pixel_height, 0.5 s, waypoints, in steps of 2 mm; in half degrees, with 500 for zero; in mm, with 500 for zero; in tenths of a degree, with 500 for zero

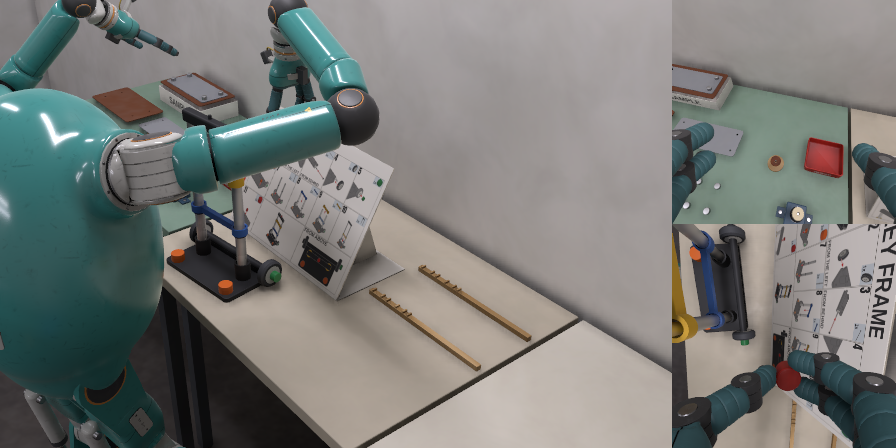R -95 715 1583, -2 99 11, 72 -6 69, 9, tips 0 -13 145, 12 11 146, -12 14 146. L -429 679 1939, 52 63 58, 75 0 -66, 105, tips 0 62 146, 12 -60 146, -12 -60 146. Base. Camera 1823, 0 52 86, 100 1 0

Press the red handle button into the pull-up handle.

R228089589493501493491t500505498i500496498m500496498 L154045572500500500501t500501500i500501500m500501500 B500500500
